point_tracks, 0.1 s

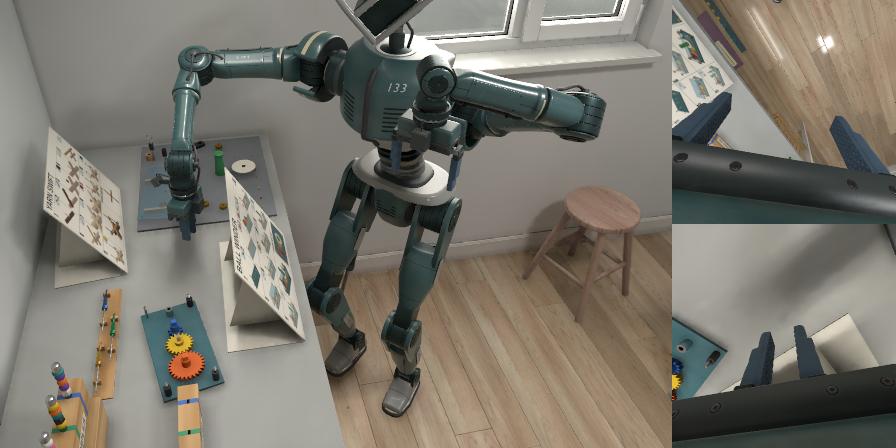R -386 21 1613, -4 80 60, 23 -58 78, 23. L 172 -99 1215, -1 78 63, 85 34 -41, 110. Base. Camera 1932, 2 -78 -63
0: (183.3, 193.4, 1.541)
1: (184.6, 236.0, 1.596)
2: (191.5, 226.2, 1.630)
10: (428.9, 119.5, 1.140)
11: (452.5, 183.6, 1.188)
12: (393.1, 163.2, 1.241)
base: (0.000, 0.000, 0.000)

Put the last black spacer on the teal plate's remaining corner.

0: (183.3, 193.7, 1.540)
1: (184.6, 236.2, 1.596)
2: (191.5, 226.4, 1.630)
10: (429.0, 120.0, 1.139)
11: (452.7, 184.1, 1.188)
12: (393.2, 163.6, 1.241)
base: (-0.020, -0.023, 0.001)
